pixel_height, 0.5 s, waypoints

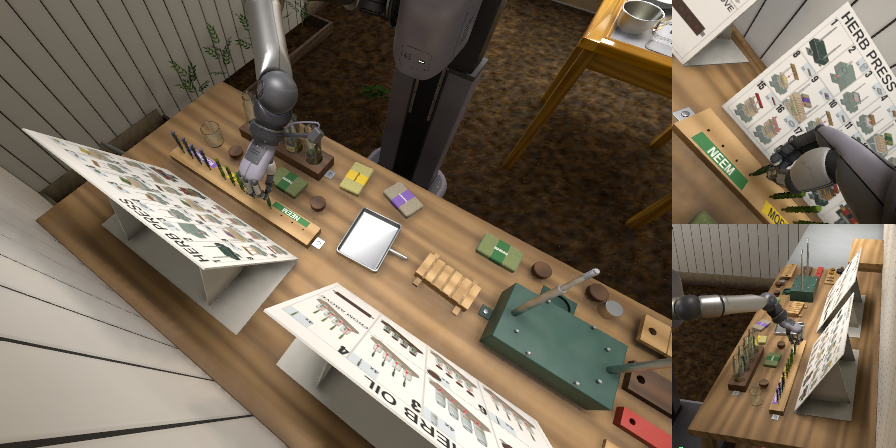R -146 563 392, 0 100 0, -58 0 -82, 3, tips 13 31 105, 20 48 105, 5 45 106, -8 34 55. Base. Camera 652, 0 87 49, 100 0 0

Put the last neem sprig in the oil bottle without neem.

R259173145500500500497t500506498i499497499m500499499r500501496 B500500500
